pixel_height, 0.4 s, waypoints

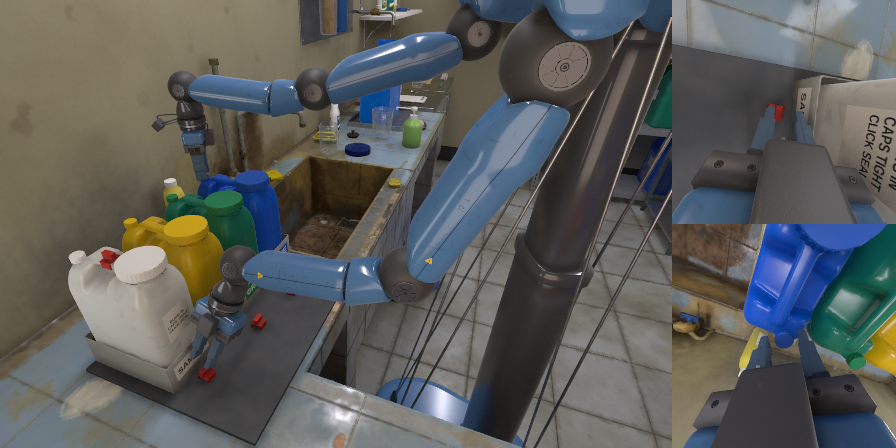R -371 421 940, 0 100 0, 18 0 -98, 39. L -282 644 510, -41 88 -25, -86 -27 43, 27. Base. Camera 1039, -1 53 85, 100 1 0

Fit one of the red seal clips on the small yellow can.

R200157663496490508488 L206364367500499500500 B500500500
